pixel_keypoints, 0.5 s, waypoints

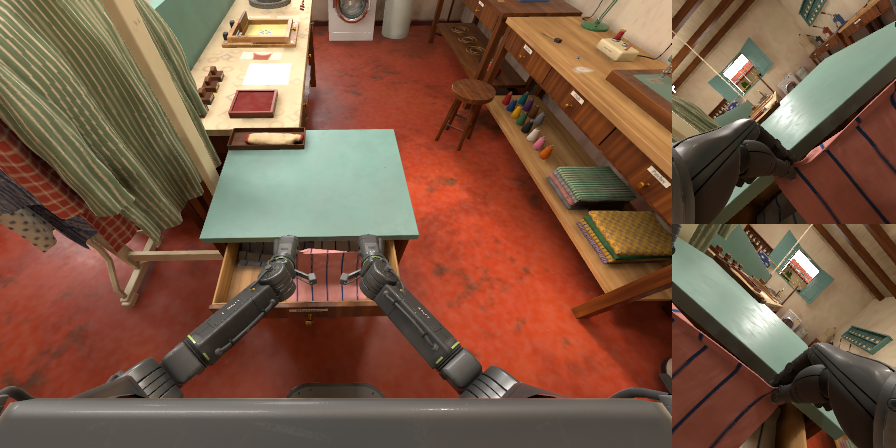R 82 76 791, 0 22 97, -2 -97 22, 0, tips 13 34 106, 22 41 105, 7 43 107, -9 36 47, -18 35 43. L -124 78 791, -1 23 97, 1 97 -23, 0, tips 11 -34 106, 20 -44 106, 5 -45 107, -9 -36 47, -18 -35 43. Base. Head 0 54. Camera 1505, 0 -58 -81

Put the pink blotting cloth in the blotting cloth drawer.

R530538537525554528525544530t501524491i495491496m496488493r500500500l501499501 L453539538459556528459542532t503476492i497512495m500511494r500500500l501501501 B500500500 E501500
